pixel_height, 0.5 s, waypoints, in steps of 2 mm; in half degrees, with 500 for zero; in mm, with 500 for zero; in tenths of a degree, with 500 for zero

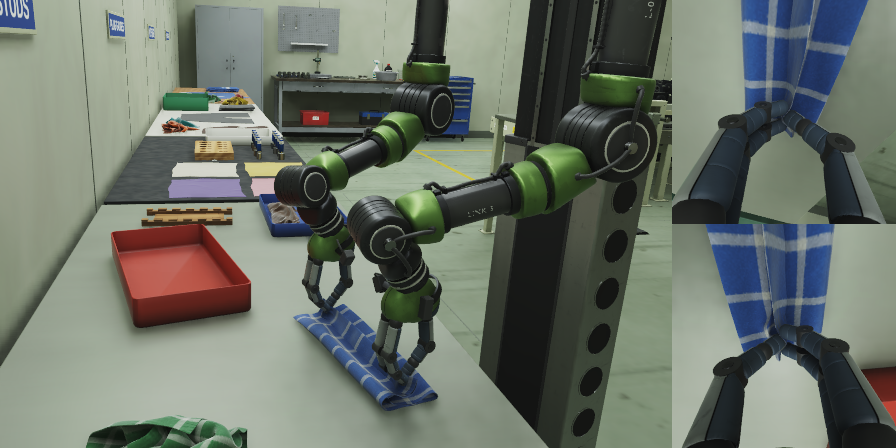R -2 458 1019, -6 100 -3, -88 -7 -47, 0, tips 0 -7 145, 12 4 146, -12 3 146. L 115 458 780, -6 100 -3, 88 7 47, 0, tips 0 8 145, 12 -4 146, -12 -3 146. Base. Camera 1316, 1 29 96, 100 -4 0

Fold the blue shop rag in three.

R327302428501500498536t500481501i500522501m500523501 L404371428501500498536t500519501i500478501m500478501 B500500500
